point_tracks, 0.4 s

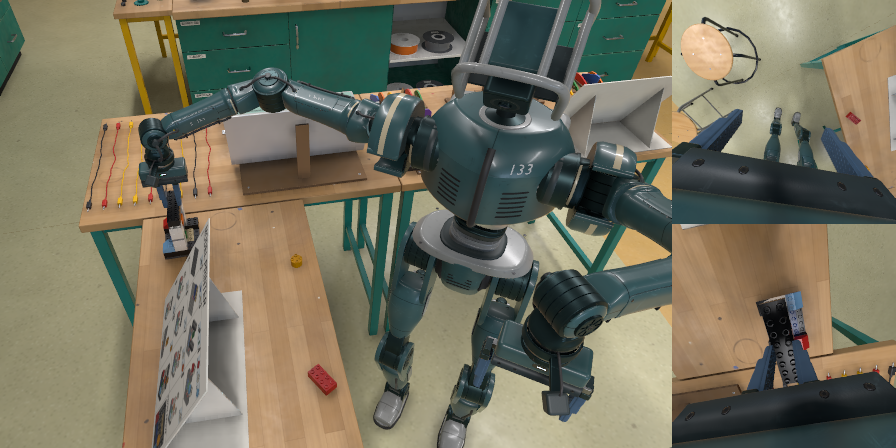R -433 -60 1351, -1 73 69, -97 15 -17, 25. L 263 241 726, -1 72 69, -90 -30 30, 110. Base. Camera 1044, 1 -72 -69
0: (160.7, 163.6, 1.268)
1: (179.6, 199.1, 1.354)
2: (162.2, 201.5, 1.347)
10: (545.4, 345.6, 0.643)
11: (475.3, 374.7, 0.746)
12: (568.2, 411.6, 0.706)
base: (0.000, 0.000, 0.000)

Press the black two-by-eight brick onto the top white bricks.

0: (161.3, 165.2, 1.270)
1: (175.3, 201.1, 1.354)
2: (167.3, 202.2, 1.351)
